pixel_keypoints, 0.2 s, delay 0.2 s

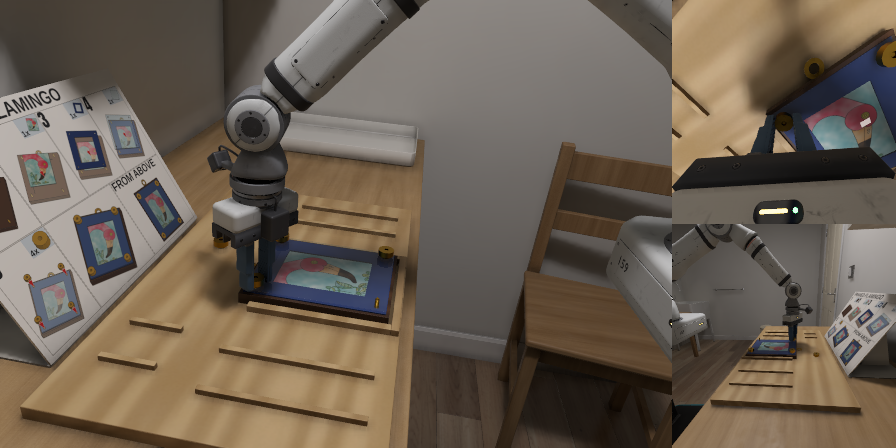R -111 73 721, -8 89 44, 64 -29 71, 23. Camera 444, 8 -90 -44

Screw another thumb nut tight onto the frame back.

R420459500407579514432574487
